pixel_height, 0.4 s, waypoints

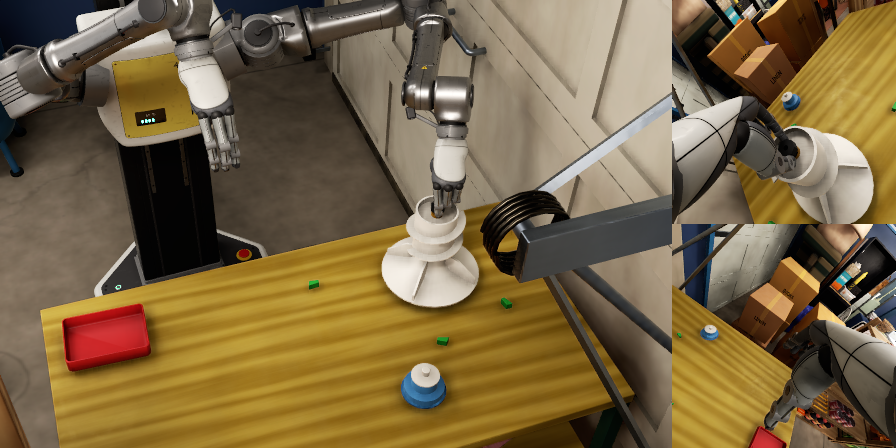R -188 1016 1226, 0 100 0, 35 0 -94, 104, tips 9 -10 133, 25 112 135, 7 113 135, -11 113 131. L 230 1326 1393, 0 100 1, 5 -1 100, 11, tips 16 -32 134, 18 -72 135, 7 -47 70, -11 -44 62. Base. Camera 1544, 1 70 71, 100 -1 0

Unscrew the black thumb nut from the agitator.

R220139527500500500500 L438203222499474500489t501490498i501506499m500499498r500498498 B500500500
